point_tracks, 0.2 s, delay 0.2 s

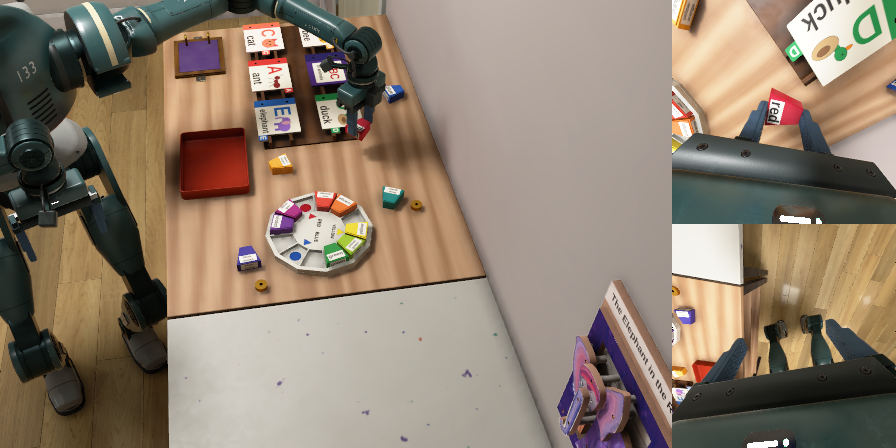R -452 25 1267, 0 68 73, -85 38 -36, 110. L 55 -224 1695, 0 67 74, 66 -56 50, 44. Base. Camera 1173, 0 -68 -73
0: (45.5, 186.6, 1.179)
1: (102.9, 222.8, 1.290)
2: (27.1, 253.2, 1.244)
10: (360.9, 79.7, 1.606)
11: (368.5, 116.1, 1.711)
12: (350.1, 130.1, 1.679)
base: (0.000, 0.000, 0.000)

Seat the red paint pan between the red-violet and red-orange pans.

0: (45.4, 186.5, 1.179)
1: (102.8, 222.7, 1.290)
2: (27.0, 253.1, 1.244)
10: (340.2, 101.2, 1.556)
11: (353.5, 144.1, 1.647)
12: (325.8, 145.4, 1.643)
